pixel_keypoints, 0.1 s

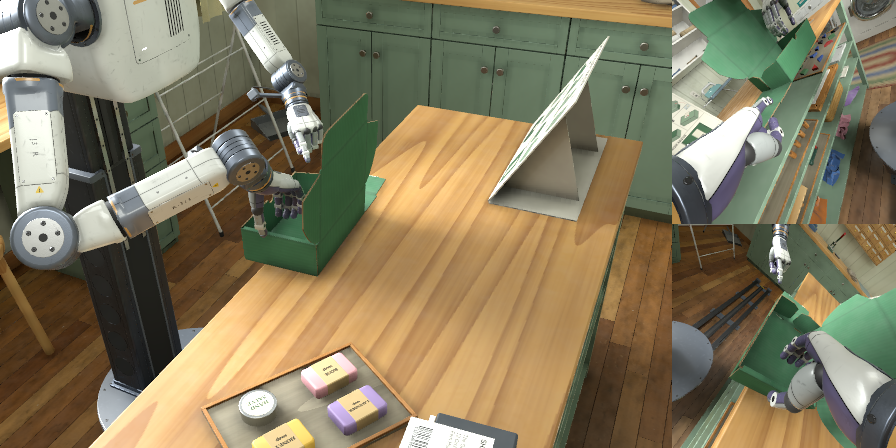R -122 -7 1347, 4 83 56, 43 -52 74, 54, tips 15 12 124, 21 81 125, 4 81 125, -13 82 122, -28 83 109. L -81 -161 1764, 12 94 32, -29 -28 91, 0, tips 25 -84 87, 27 -143 97, 5 -40 64, -10 -38 58, -24 -37 54. Base. Camera 1624, -3 -84 -55

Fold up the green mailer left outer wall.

R449403528443497528461472524t500499500i500499500m499500500r500500500l500500500 L461333500t501500500i500500500m500500500r500501500l500500500 B500500500
